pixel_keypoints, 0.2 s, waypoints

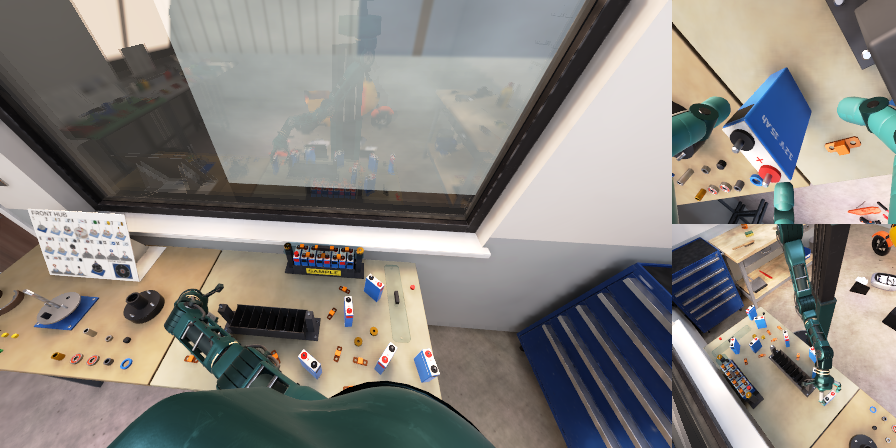R -483 323 770, -33 61 72, 30 79 -53, 94, tips 0 -56 153, 48 28 152, -48 28 152. Base. Head 34 46. Camera 1731, 0 -70 -72

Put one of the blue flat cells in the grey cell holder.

R356621504361613507360668500t500500499i501500500m499500500 B500500500
